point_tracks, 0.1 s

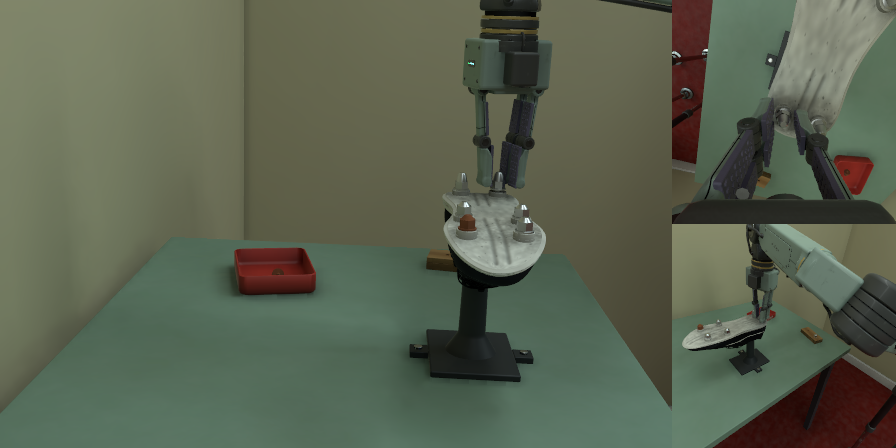R 188 -62 978, -3 97 25, -97 4 -25, 21. Base. Camera 399, 3 -97 -25
0: (505.6, 63.2, 0.948)
1: (514.0, 168.5, 0.983)
2: (481.4, 169.3, 0.972)
base: (0.000, 0.000, 0.000)

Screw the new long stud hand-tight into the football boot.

0: (505.5, 64.1, 0.948)
1: (508.1, 167.8, 0.992)
2: (487.0, 171.8, 0.964)
